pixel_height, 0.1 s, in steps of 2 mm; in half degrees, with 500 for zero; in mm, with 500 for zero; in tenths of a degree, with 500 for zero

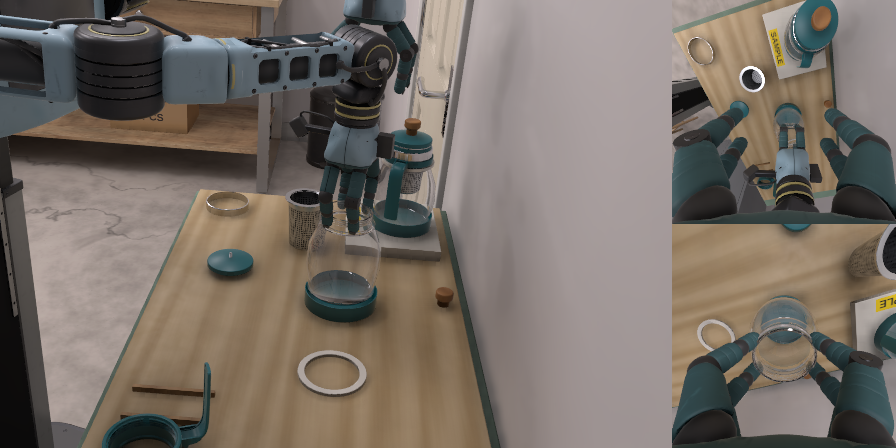R 51 461 937, 0 100 0, 31 0 95, 48, tips 19 -31 130, 19 33 131, -19 33 131, -19 -32 131. L 70 301 1062, 0 100 0, 96 0 -28, 85, tips 19 50 131, 19 -50 131, -19 -50 131, -19 51 131. Base. Camera 1474, 3 46 89, 100 -7 0

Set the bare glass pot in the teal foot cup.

R347216503500500500485t499538483i501443463m501443463r501556465 L368075586500500500501t500501499i500500500m500500500r500500500 B500500500
